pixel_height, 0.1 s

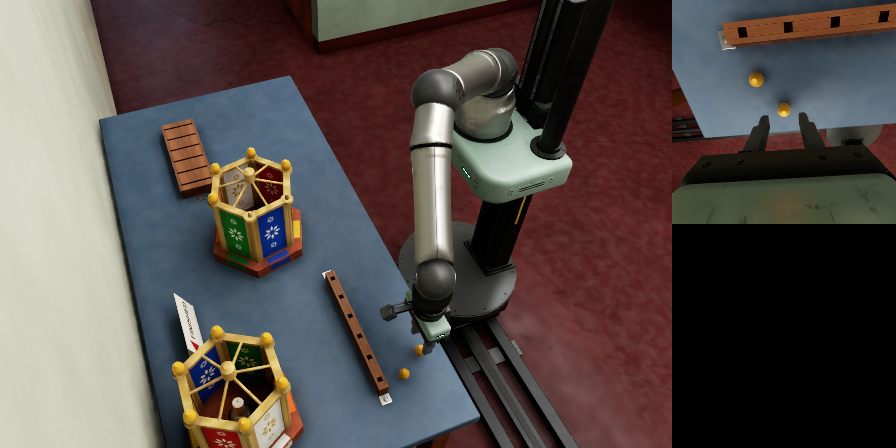R 182 1141 640, 0 100 0, -36 0 93, 42. Camera 1202, 0 76 64, 100 0 0

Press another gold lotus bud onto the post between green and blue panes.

R421339058
